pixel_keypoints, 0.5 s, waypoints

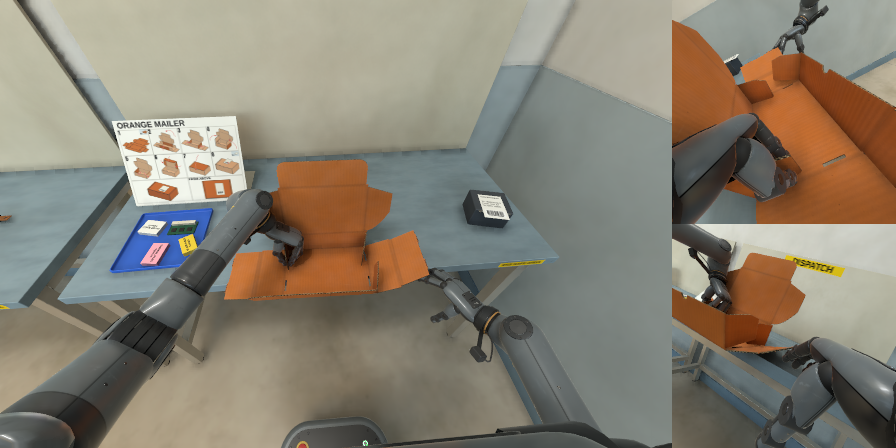R 252 200 678, -45 28 85, -26 -95 18, 96, tips 17 -13 122, 29 105 124, 6 107 124, -18 107 121. L -135 112 743, -4 81 58, -99 6 -15, 0, tips 18 -30 123, 23 -43 122, 6 -44 122, -13 -47 121. Base. Camera 1496, 0 -68 -73

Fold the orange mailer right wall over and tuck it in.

R617574416587620422573552443t500499500i500501499m500500500r500500500 L452511517451558513458558513t502476492i499511494m500504498r500500500
